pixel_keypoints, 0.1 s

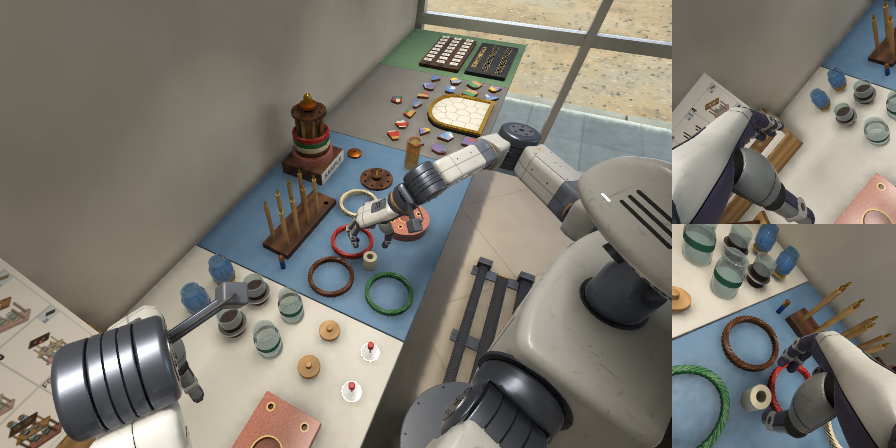R 87 47 879, 3 67 74, -99 -9 12, 56, tips 15 11 124, 23 82 126, 6 82 125, -10 40 66, -22 39 60. L -216 181 468, 3 67 74, 68 53 -51, 96, tips 15 12 123, 21 -106 124, 4 -106 125, -13 -107 122, -28 -104 102. Base. Camera 792, -3 -67 -74

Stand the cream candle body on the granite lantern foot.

R535489533546538531519535529t500500500i500499500m500500500r500500500l500500500 L299636500 B500500500
